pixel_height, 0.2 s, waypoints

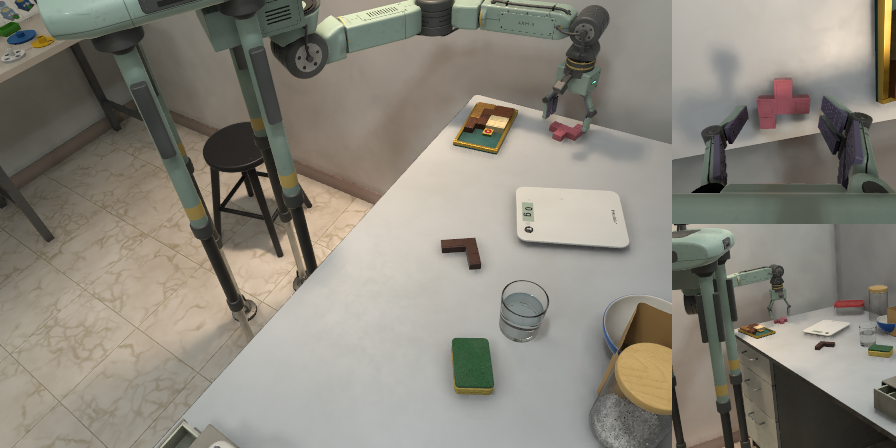R 493 824 1109, 0 100 0, -64 0 77, 90. Base. Camera 872, -9 71 70, 99 12 0

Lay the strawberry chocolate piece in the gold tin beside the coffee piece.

R566121035500497500500
